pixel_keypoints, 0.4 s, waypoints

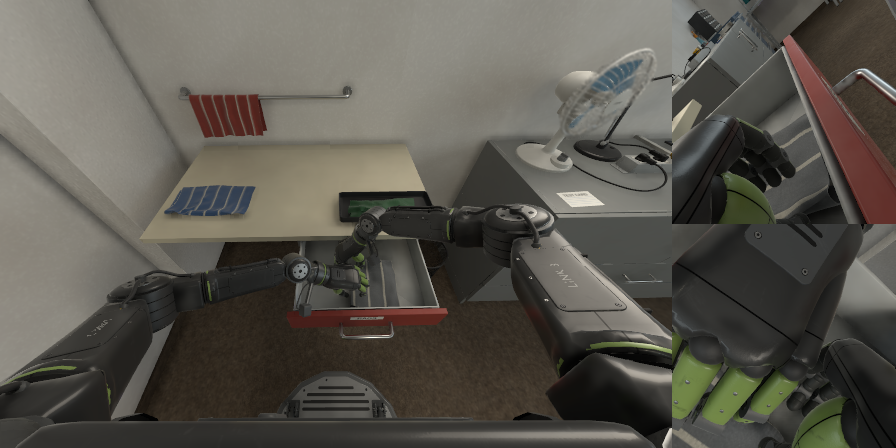R 56 145 744, 28 62 73, -96 20 20, 32, tips 15 23 124, 21 70 125, 4 70 125, -13 71 122, -28 72 110. L 54 212 685, 29 58 76, -96 21 20, 32, tips 15 -23 124, 21 -70 125, 4 -70 125, -13 -70 122, -28 -72 109. Base. Head 0 49. Camera 1359, 0 -66 -75

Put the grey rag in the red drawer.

R503527471516558480498560475t500500500i500500500m500500500r500500500l500500500 L501573468497600474518596479t500500500m500500500r501501500l500500500 B500500500
